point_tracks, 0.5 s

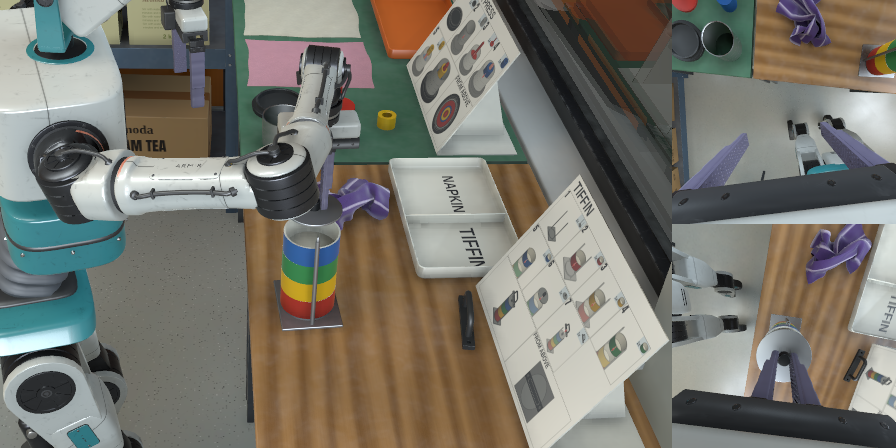R -37 -40 1666, -6 79 61, 98 -5 17, 20. L -284 -271 1875, -7 79 61, 35 59 -73, 128. Base. Camera 1222, 7 -79 -61
0: (317.0, 140.6, 1.593)
1: (301.6, 200.4, 1.663)
2: (324.9, 199.3, 1.670)
10: (186.0, 24.8, 1.802)
11: (197.1, 101.0, 1.821)
12: (178.6, 63.9, 1.929)
base: (0.000, 0.000, 0.000)

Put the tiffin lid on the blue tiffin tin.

0: (315.2, 159.9, 1.617)
1: (303.7, 217.9, 1.687)
2: (319.5, 217.1, 1.692)
